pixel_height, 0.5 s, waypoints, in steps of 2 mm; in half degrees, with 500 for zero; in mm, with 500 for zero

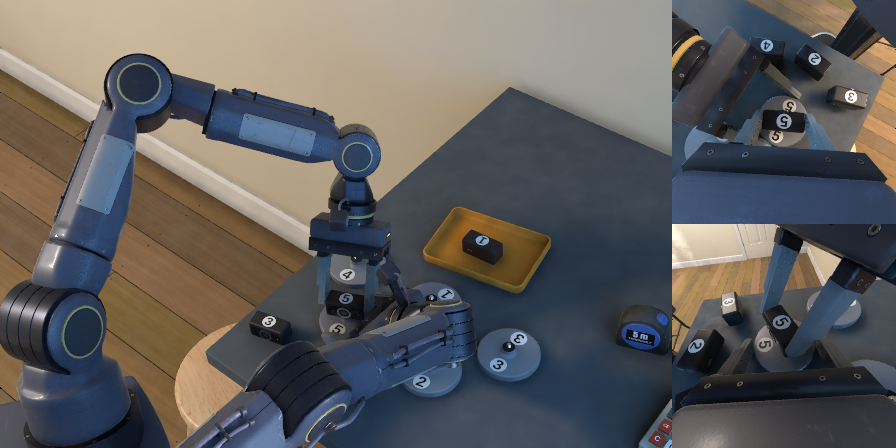R -111 1276 1081, -62 52 59, 69 0 72, 89. L -118 1239 1089, -15 87 -47, -95 0 31, 59. Camera 2162, -8 70 71, 99 11 0

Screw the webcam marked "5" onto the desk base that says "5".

R353317443501499500513 L345299461499501500513
